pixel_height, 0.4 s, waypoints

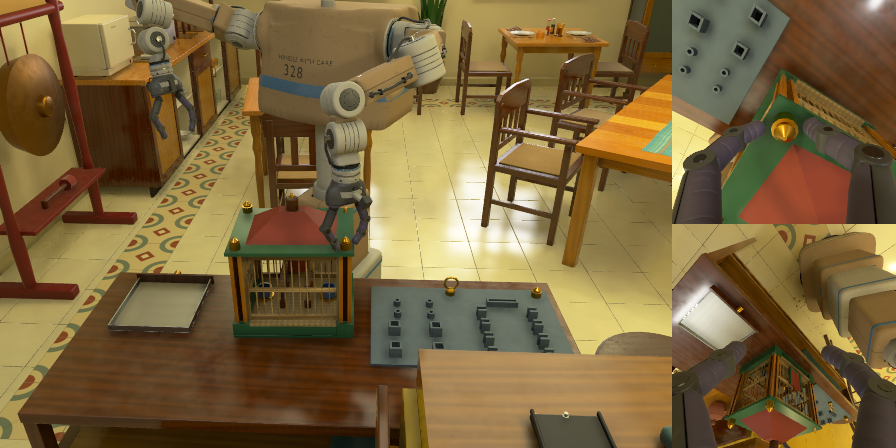R -437 494 1493, 18 97 -17, 69 0 72, 69, tips 0 -43 146, 0 42 147. L 16 604 1066, 0 100 0, -84 0 -54, 34, tips 0 26 146, 0 -25 147. Base. Camera 854, 0 47 88, 100 1 0

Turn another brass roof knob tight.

R177129359500500500501t500500500i500500500 L345240249500398499500t500500500
